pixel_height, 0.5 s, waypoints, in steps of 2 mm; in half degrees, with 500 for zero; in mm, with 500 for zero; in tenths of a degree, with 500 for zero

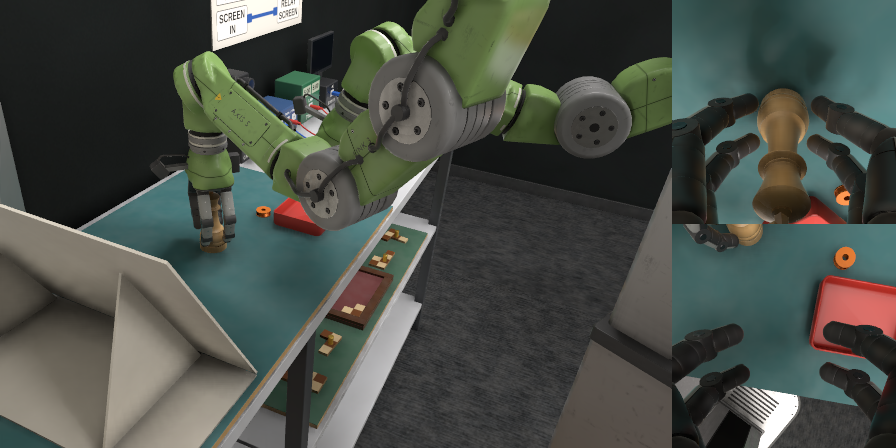R -9 425 850, -36 93 8, 20 0 98, 58, tips 18 -37 138, 18 37 138, -18 37 138, -18 -37 138. L -176 504 833, 0 100 0, -41 0 91, 41, tips 18 28 147, 18 -28 147, -18 -28 146, -18 28 147. Base. Camera 1352, 4 50 87, 100 -7 0

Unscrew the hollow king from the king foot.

R311188464t500499500i500500500m500500500r500500500 L211228424500499500476t500487500i500511500m500512500r500487500 B500500500
